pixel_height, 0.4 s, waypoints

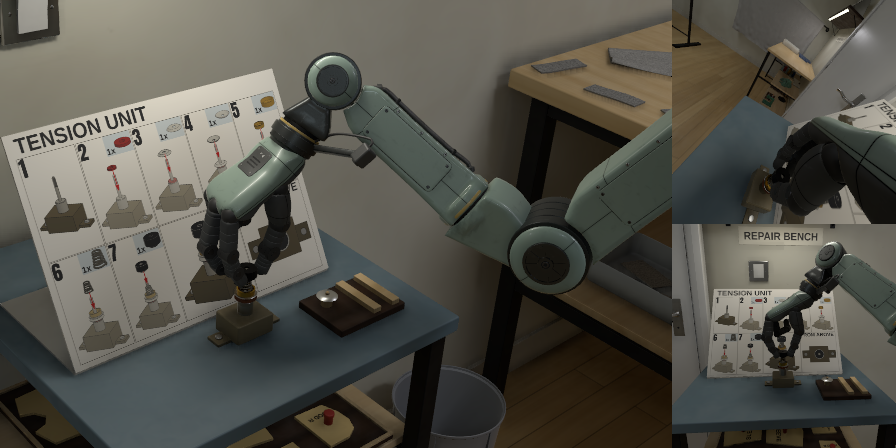R -56 750 1199, 0 100 0, -85 0 -52, 18, tips 19 36 148, 32 72 150, 7 74 149, -14 52 67. Base. Camera 850, 4 49 87, 100 -8 0

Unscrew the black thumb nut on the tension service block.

R246265101500500500512t500493500i500509500m500508500r500499503 B500500500
